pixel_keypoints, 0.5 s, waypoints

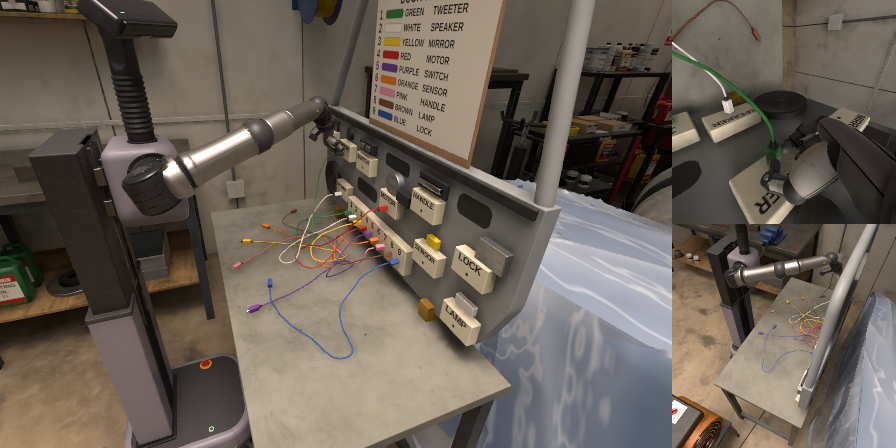R 21 -259 1247, 71 64 30, -36 -4 93, 8, tips 18 24 90, 16 51 92, 6 38 52, -8 36 47. Base. Camera 673, 3 -88 -48

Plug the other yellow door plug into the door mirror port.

R464340471491376467487378476t496496500i499508499m500498509r500498509 B500500500
